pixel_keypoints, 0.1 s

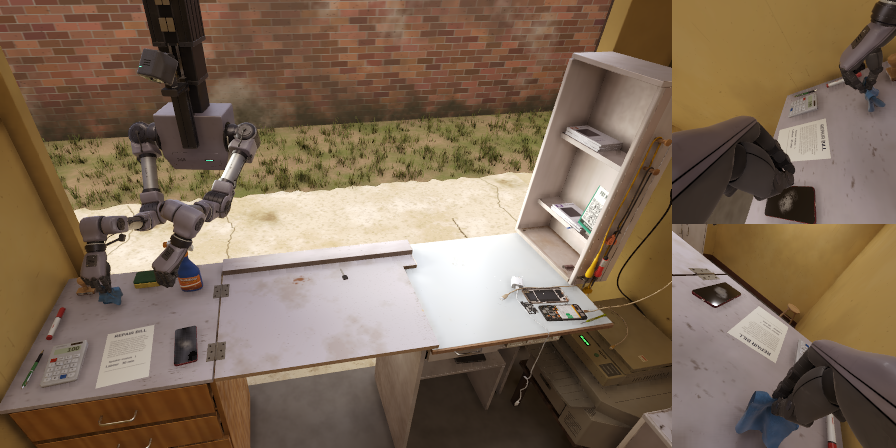R -801 228 1384, -1 83 56, 18 55 -82, 0, tips 15 36 125, 21 49 125, 5 48 126, -12 43 56, -28 40 51. L -532 184 1269, 0 82 57, 69 -41 60, 0, tips 14 -43 124, 21 -53 126, 5 -51 125, -12 -41 60, -27 -39 55. Base. Camera 1086, 0 -82 -57

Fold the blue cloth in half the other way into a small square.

R260549498272587496271593496t502522492i499490496m500490494r500500500l500500500 L326540500t500497499i500502499m500500500r500500500l500500500
